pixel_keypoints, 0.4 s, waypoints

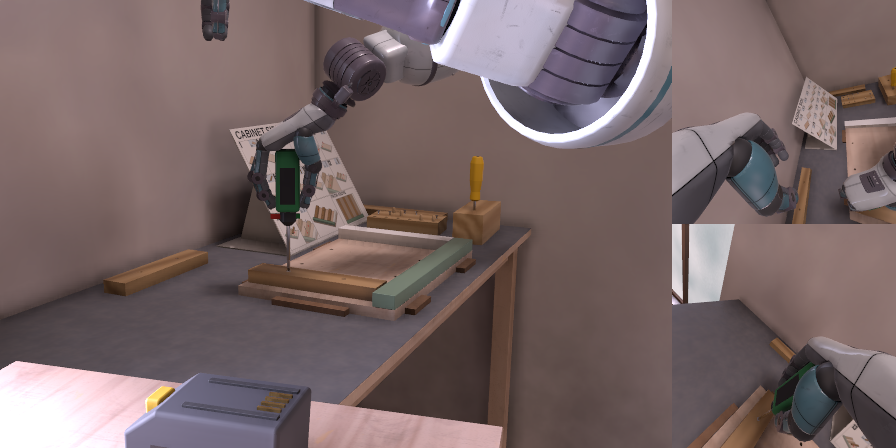R -88 -45 1301, -1 98 22, -98 -4 17, 36, tips 14 27 152, 29 81 154, 6 87 155. L -200 -331 1257, -1 98 21, 19 21 -96, 46, tips 21 -25 153, 29 -91 154, 6 -92 155. Base. Camera 1259, 0 -98 -21

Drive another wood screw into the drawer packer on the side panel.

R451336499462439500440438498t507535489i500480493m501487496 L380117501382205499381209503t501500500 B500500500
